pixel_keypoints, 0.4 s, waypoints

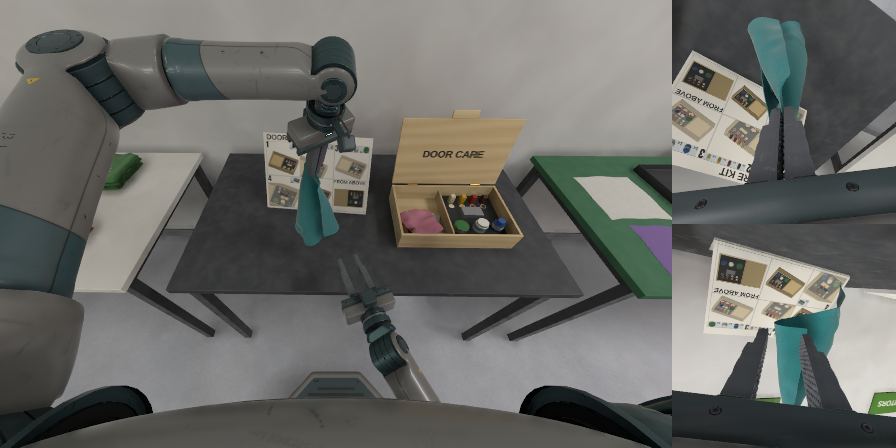R 37 111 701, -31 -67 67, -95 27 -17, 36. L -58 -137 599, -20 36 91, -80 47 -36, 3. Base. Head 0 52. Camera 769, 0 -61 -79

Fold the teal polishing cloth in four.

R518608499516550498499556504 L486366505472421498482413505 B500500500 E501500
